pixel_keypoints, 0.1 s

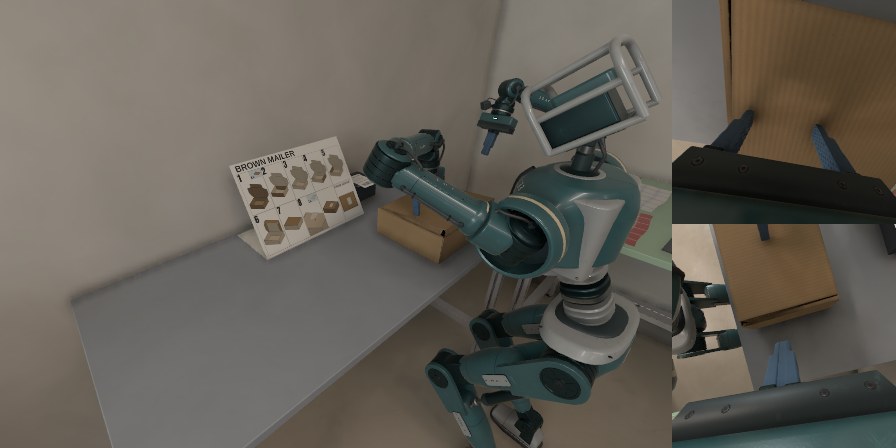R 514 -250 1158, -28 92 26, -61 -38 69, 0. L 282 -54 1058, 8 89 45, 78 -34 52, 80. Base. Camera 624, -2 -86 -52

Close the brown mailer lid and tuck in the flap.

R662337504651390503643387509 L590420501597468500579482504 B500500500
